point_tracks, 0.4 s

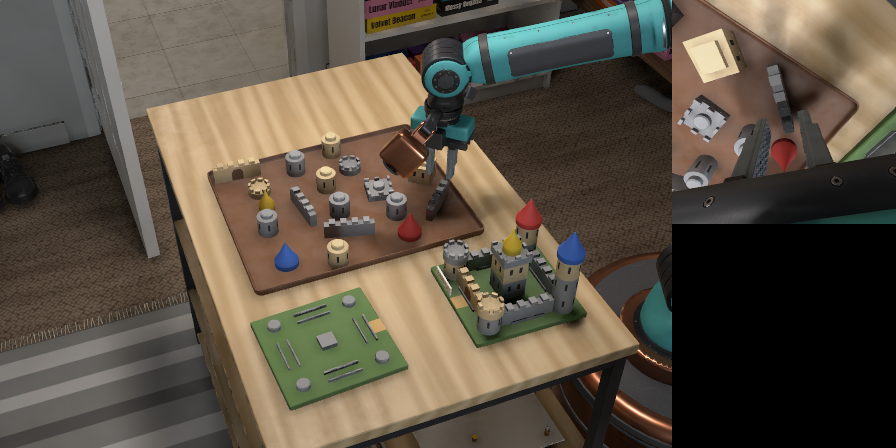R 201 -105 1723, 4 76 65, 90 26 -35, 30. Camera 1165, -4 -75 -66
0: (441.9, 116.2, 1.645)
1: (427.1, 165.2, 1.732)
2: (451.5, 171.3, 1.715)

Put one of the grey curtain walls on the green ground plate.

0: (440.0, 120.8, 1.657)
1: (425.0, 169.1, 1.744)
2: (449.4, 175.0, 1.728)
